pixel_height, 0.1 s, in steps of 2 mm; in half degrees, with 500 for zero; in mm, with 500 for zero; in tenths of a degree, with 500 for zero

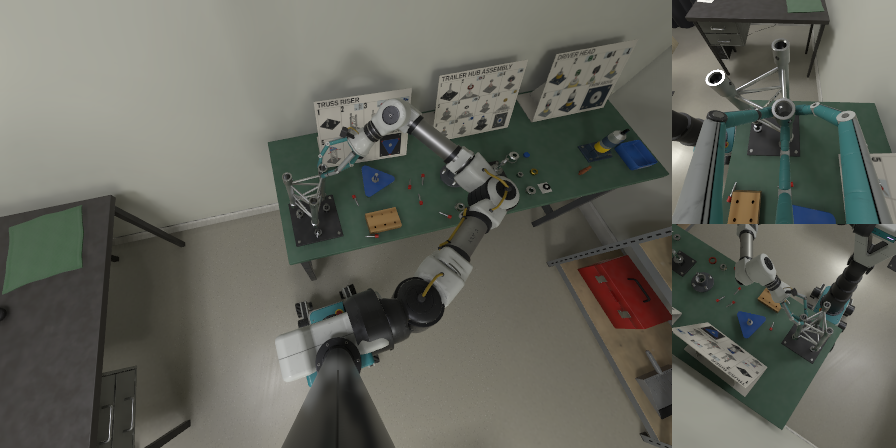R -43 750 479, -69 70 -18, 12 35 93, 27, tips 0 -20 198, 19 10 199, -14 10 197. Base. Camera 1867, 0 93 36, 100 0 0

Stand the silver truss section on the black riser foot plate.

R324173555499499501503t501534486i457472475m527475486 B500500500
